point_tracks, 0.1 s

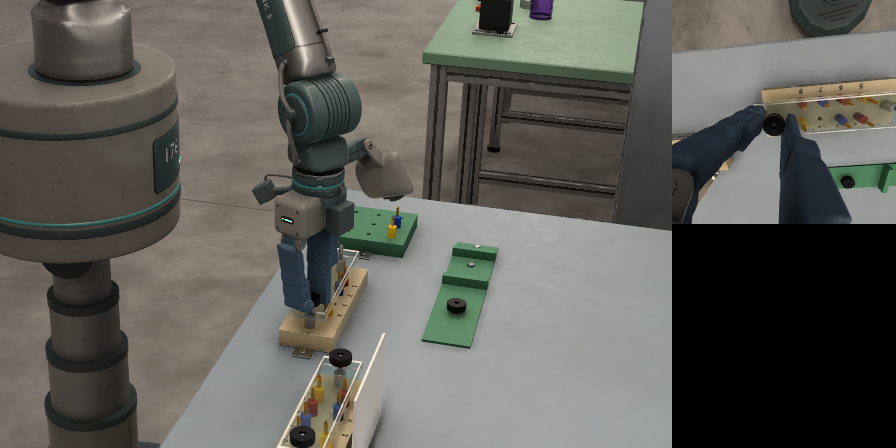R -25 89 1423, -2 91 42, 59 -32 74, 25. Camera 752, 3 -90 -43
0: (316.8, 206.8, 1.373)
1: (304.4, 299.8, 1.406)
2: (325.7, 286.8, 1.439)

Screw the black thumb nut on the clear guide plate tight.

0: (318.5, 208.9, 1.368)
1: (302.3, 298.6, 1.410)
2: (332.3, 292.4, 1.427)
